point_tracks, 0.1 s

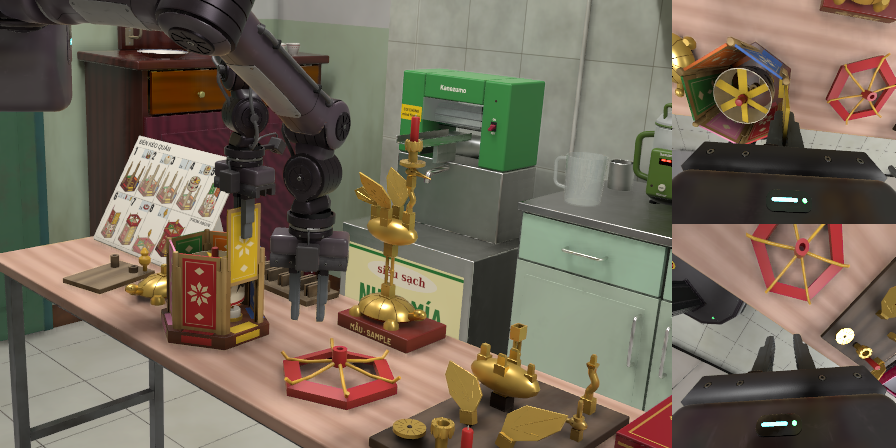R -42 129 1264, -4 96 27, 100 6 -6, 26. L -165 12 1523, -4 96 27, 74 21 -64, 4. Base. Camera 1392, 4 -96 -26
0: (309.7, 232.6, 1.232)
1: (291.4, 309.2, 1.265)
2: (322.3, 311.3, 1.263)
10: (243.5, 163.8, 1.491)
11: (247.3, 231.1, 1.516)
12: (238.5, 228.3, 1.531)
base: (0.000, 0.000, 0.000)

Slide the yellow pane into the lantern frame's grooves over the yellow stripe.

0: (309.7, 233.4, 1.231)
1: (291.1, 309.9, 1.265)
2: (322.1, 312.1, 1.262)
10: (243.1, 187.1, 1.502)
11: (246.0, 253.3, 1.528)
12: (238.6, 250.7, 1.541)
